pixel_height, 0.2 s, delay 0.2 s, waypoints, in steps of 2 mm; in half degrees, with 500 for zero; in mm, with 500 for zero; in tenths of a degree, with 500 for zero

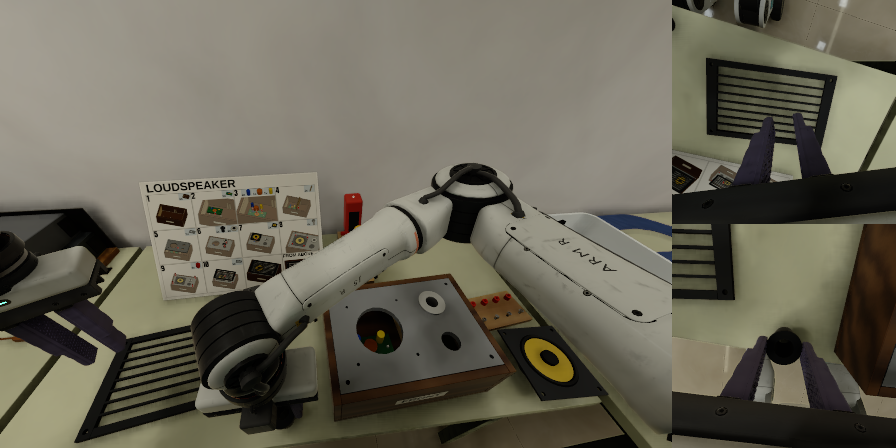R -88 460 89, 0 100 0, 99 0 13, 43. L -349 355 141, 0 100 0, -86 0 -50, 24. Base. Camera 1305, 0 63 77, 100 0 0

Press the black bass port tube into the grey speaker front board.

R276398450500501500490 L101346475500501501500 B500500500
